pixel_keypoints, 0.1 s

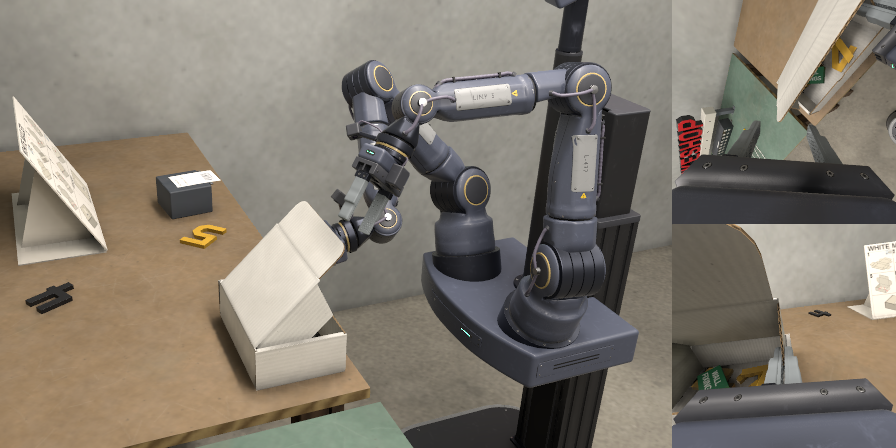R -109 67 1544, -92 30 -24, -35 -39 85, 2. L 35 -7 1340, -46 89 -9, 47 32 82, 66. Base. Camera 844, 2 -90 -43

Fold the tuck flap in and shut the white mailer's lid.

R500522500445552502443547498 L525365494512471500479449508 B500500500
